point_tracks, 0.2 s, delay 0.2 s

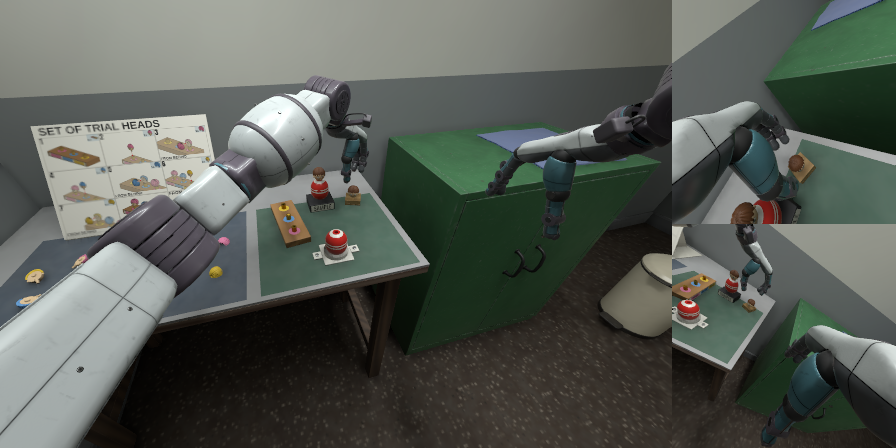R 351 -33 492, 0 79 61, -19 -60 78, 119, tips 21 -14 152, 30 130 154, 6 130 155. L 51 -160 787, 0 80 60, -44 54 -72, 60, tips 21 -18 153, 34 -98 155, 9 -98 154. Base. Camera 474, 0 -79 -61
0: (552.0, 143.6, 0.419)
1: (550.5, 227.9, 0.438)
2: (495.2, 187.3, 0.546)
3: (0.021, -0.014, 0.152)
4: (0.030, 0.130, 0.154)
5: (0.006, 0.130, 0.155)
10: (353.2, 130.1, 0.715)
11: (346.3, 175.6, 0.759)
12: (356.6, 165.2, 0.816)
13: (0.021, -0.018, 0.153)
14: (0.034, -0.098, 0.155)
15: (0.009, -0.098, 0.154)
base: (0.000, 0.000, 0.000)

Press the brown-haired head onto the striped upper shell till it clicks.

0: (551.9, 143.5, 0.419)
1: (550.2, 228.0, 0.438)
2: (494.9, 187.3, 0.546)
10: (353.2, 138.6, 0.743)
11: (346.8, 181.9, 0.788)
12: (356.2, 171.0, 0.845)
13: (0.022, -0.017, 0.153)
